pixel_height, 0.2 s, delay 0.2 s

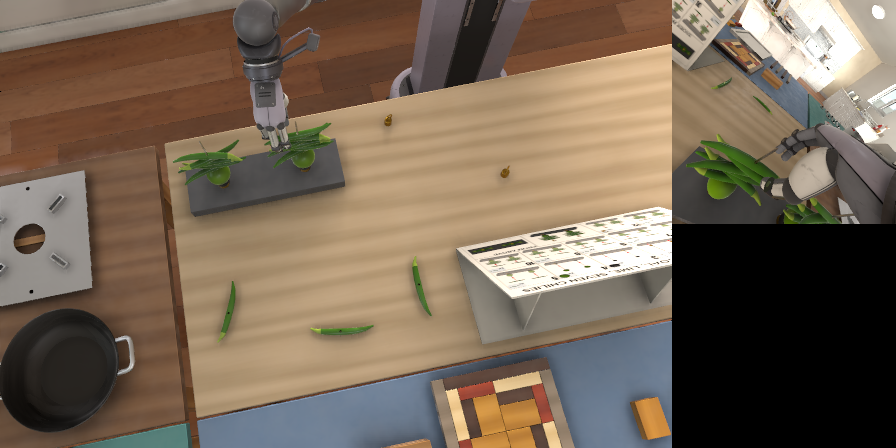R -124 913 467, 9 99 -6, -1 -6 -100, 33, tips 13 17 104, 20 63 105, 5 62 105, -9 34 55. Base. Camera 1109, -3 95 31, 100 3 0

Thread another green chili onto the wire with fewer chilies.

R289169191501502501501t500499500i500501500m500501500r500500500 B500500500
